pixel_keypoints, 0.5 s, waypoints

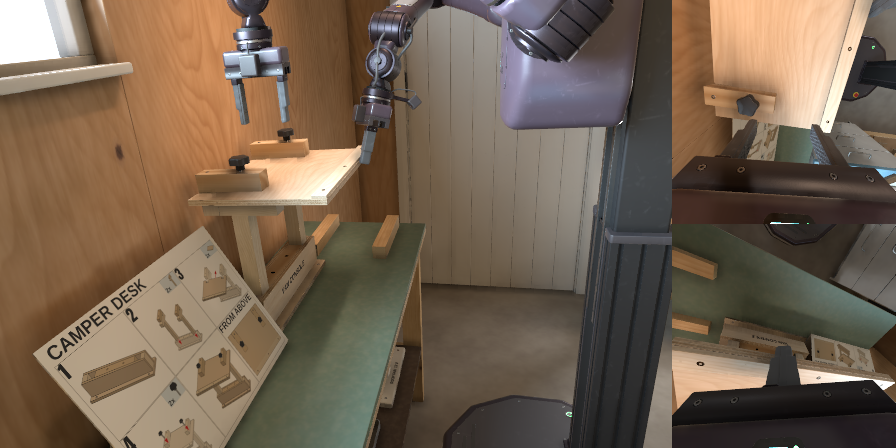R 66 -149 1112, -19 97 17, 20 21 -96, 0. L -135 -203 924, 9 93 37, 97 0 -23, 70. Base. Camera 609, -9 -92 -37

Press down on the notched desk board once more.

R536323501525401501526403501 L419239500451337500406341500 B500500500
